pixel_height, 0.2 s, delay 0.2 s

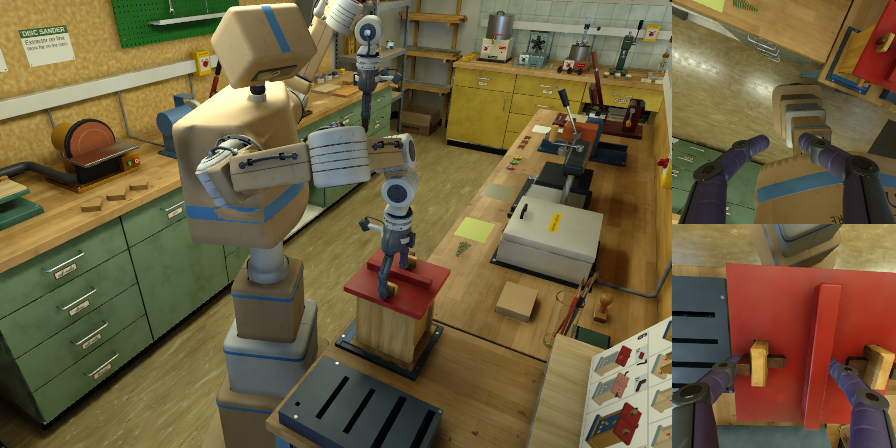R 133 630 824, 1 100 2, 51 -2 86, 84, tips 0 -50 149, 0 50 150. L 84 388 1195, 0 100 0, -14 0 -99, 30, tips 0 23 146, 0 -23 146. Base. Camera 813, 0 51 86, 100 -1 0

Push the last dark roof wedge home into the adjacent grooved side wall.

R392278182499500501485t500538492i500439480 L365123425500500500501i500499500 B500500500
